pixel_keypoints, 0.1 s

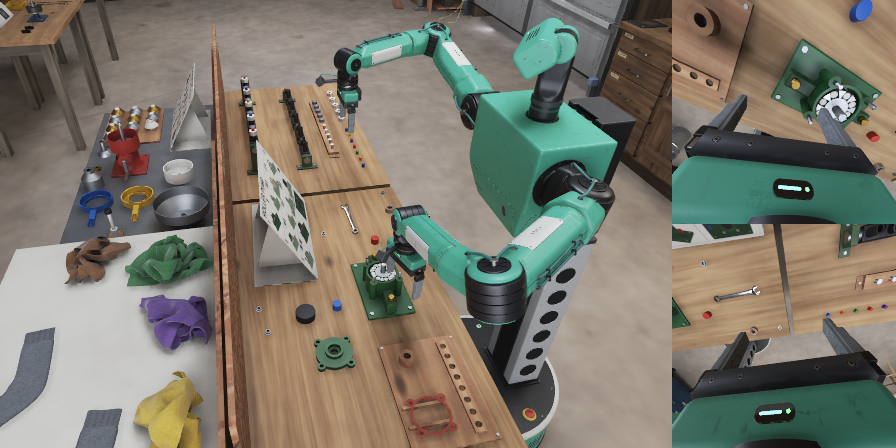R 37 -354 1717, 0 78 62, -22 -61 77, 110. L 180 155 1347, 0 78 62, -50 -54 68, 105. Base. Camera 1083, 1 -78 -62

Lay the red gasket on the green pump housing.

R510296500514358500506333500 L573554472556582475583628472
